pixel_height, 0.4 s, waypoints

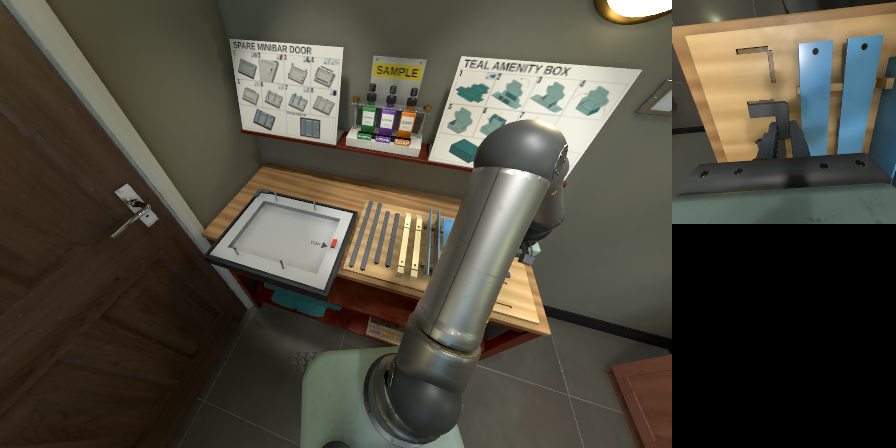R 511 627 380, 0 100 0, -95 0 31, 16. Base. Camera 698, 0 75 66, 100 0 0

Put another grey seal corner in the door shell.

R458250120500500500484 B500500500
